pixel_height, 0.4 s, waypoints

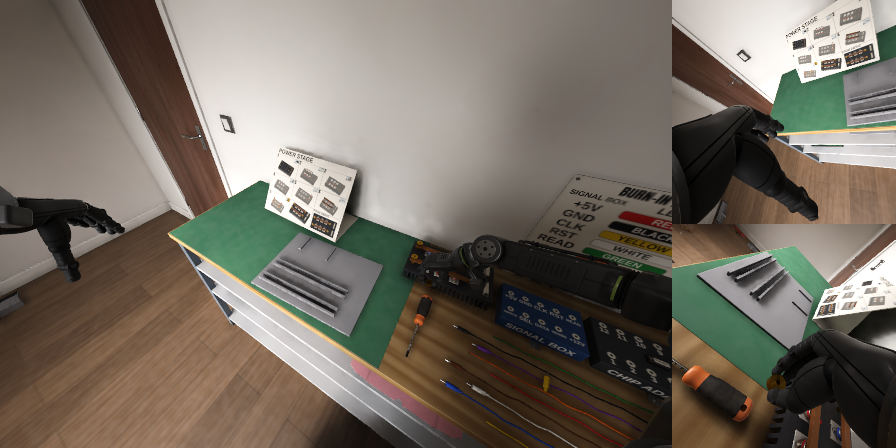R 275 560 394, 0 100 -1, -85 0 53, 13, tips 12 25 105, 20 51 106, 5 50 105, -8 36 47, -18 35 42. L -377 259 241, 0 100 0, 13 0 -99, 81, tips 13 10 103, 18 -89 104, 3 -90 105, -11 -90 102, -24 -88 86. Base. Camera 663, 0 65 76, 100 0 0

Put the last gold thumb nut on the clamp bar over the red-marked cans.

R463274103501495500487t503517495i498487495m500496498r500500500l500500500 L095248404 B500500500
